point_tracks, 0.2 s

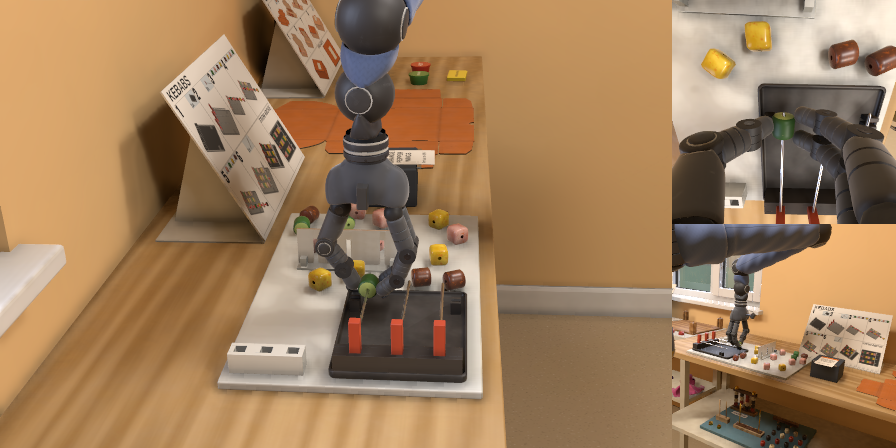R 46 74 1282, 4 92 39, 98 3 -17, 22, tips 0 -23 176, 15 21 177, -15 22 177. Base. Camera 651, -4 -91 -40
0: (366.2, 196.3, 1.234)
1: (353.3, 275.8, 1.285)
2: (383.2, 277.2, 1.278)
3: (0.000, -0.023, 0.176)
4: (0.015, 0.021, 0.177)
5: (-0.015, 0.022, 0.177)
base: (0.000, 0.000, 0.000)

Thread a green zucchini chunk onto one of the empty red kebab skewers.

0: (366.2, 196.3, 1.234)
1: (358.5, 276.1, 1.284)
2: (377.9, 277.0, 1.279)
3: (0.000, -0.019, 0.175)
4: (0.015, 0.018, 0.176)
5: (-0.015, 0.019, 0.176)
